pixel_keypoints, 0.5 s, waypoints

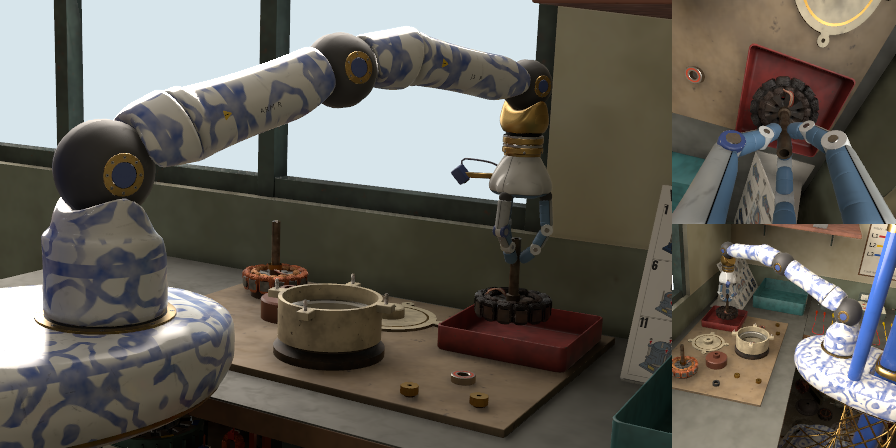R 271 44 1502, -3 98 18, 68 -12 73, 8, tips 0 -12 146, 11 6 146, -10 6 146. Base. Camera 473, 3 -98 -19

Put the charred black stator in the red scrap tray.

R681455504668575500684568508t500526484i469484475m528478474 B500500500
